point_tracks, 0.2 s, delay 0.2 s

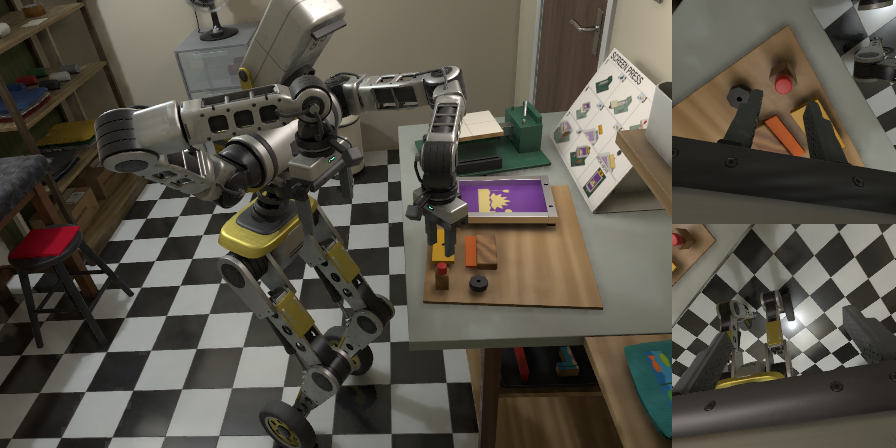R -13 -26 950, 13 81 58, -56 54 -63, 110. L 220 43 1119, 13 80 58, -55 -43 72, 42. Base. Camera 836, -13 -81 -58
0: (317.6, 148.4, 0.881)
1: (347.5, 189.8, 0.991)
2: (306.3, 228.3, 0.910)
10: (438.6, 196.0, 1.050)
11: (429.8, 237.1, 1.141)
12: (450.3, 250.5, 1.097)
base: (0.000, 0.000, 0.000)

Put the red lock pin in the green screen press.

0: (317.5, 148.5, 0.881)
1: (347.5, 189.9, 0.991)
2: (306.2, 228.4, 0.910)
10: (440.4, 213.8, 1.076)
11: (431.2, 252.9, 1.168)
12: (451.6, 266.4, 1.124)
